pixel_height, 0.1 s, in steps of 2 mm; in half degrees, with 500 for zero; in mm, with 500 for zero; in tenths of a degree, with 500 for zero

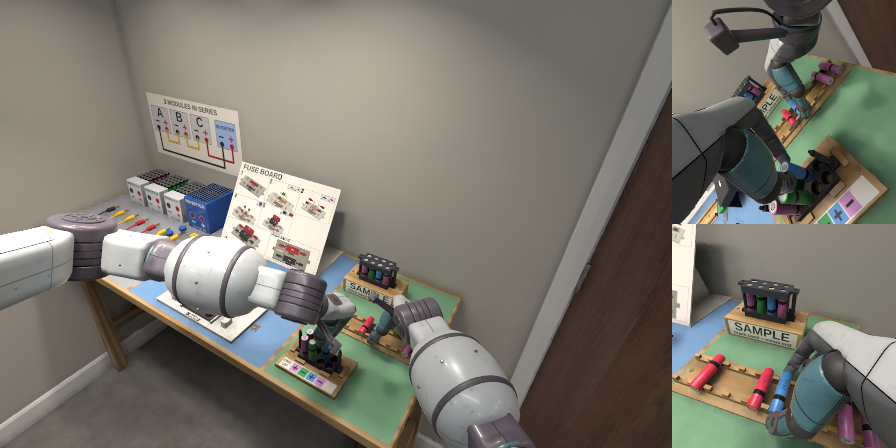R 144 730 708, -40 89 22, 50 1 86, 38, tips 22 17 153, 21 97 155, 9 55 82. L 6 674 625, -19 97 18, -67 1 -74, 5, tips 22 -39 153, 24 -72 155, 9 -56 79. Base. Camera 1622, 2 50 86, 100 -4 0

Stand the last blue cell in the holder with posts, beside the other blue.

R378327446500500500485t500513499i501488499m500500498 L326337471500500500495t502489497i502512496m500500500 B500500500
